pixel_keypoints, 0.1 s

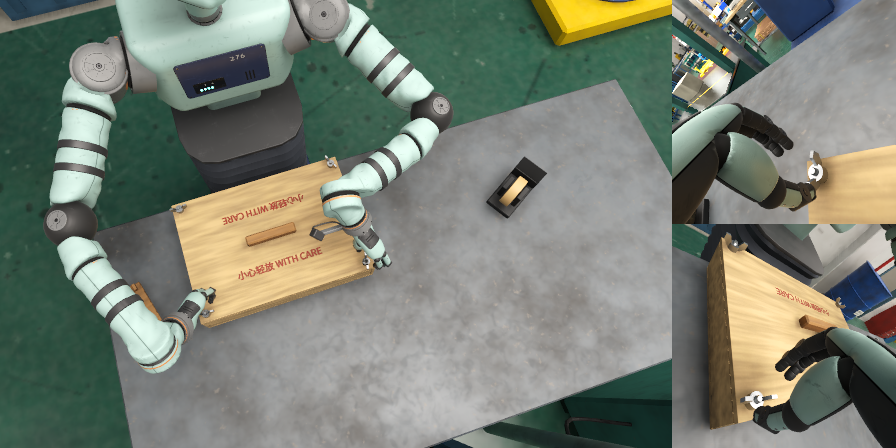R -296 187 1105, -1 31 95, 44 -85 29, 40, tips 13 13 105, 18 66 106, 3 66 105. L 74 74 1146, -1 31 95, -77 -61 19, 40, tips 13 -12 105, 18 -63 105, 3 -66 105. Base. Camera 2091, 1 -31 -95

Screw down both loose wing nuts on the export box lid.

R350613501359641503369613499t500506500i500495500m500491500 L536525502524538500539555503t500490500i500505500m500507500 B500500500
